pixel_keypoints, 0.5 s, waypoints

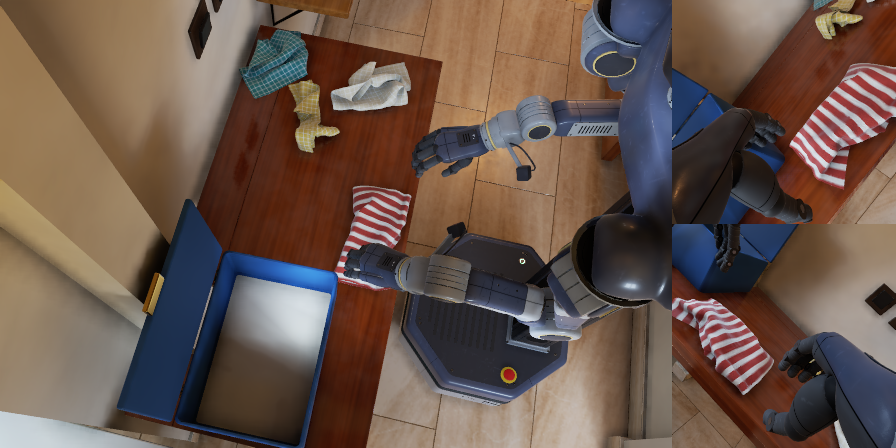R 208 -112 1267, -35 39 85, -93 -3 -37, 50, tips 15 15 124, 21 79 125, 4 79 125, -13 80 122, -28 82 110. L 87 96 1165, -2 38 93, 84 52 -19, 88, tips 15 4 125, 21 -99 125, 4 -98 126, -13 -99 121, -28 -99 105. Base. Camera 1233, 2 -37 -93

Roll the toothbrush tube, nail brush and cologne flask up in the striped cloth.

R608399493592440491576439503t500517500i500482500m500482500r500486499l501483500 L549541500567594499519548500t500501500i500500500m500500500r500501500l500500500 B500500500
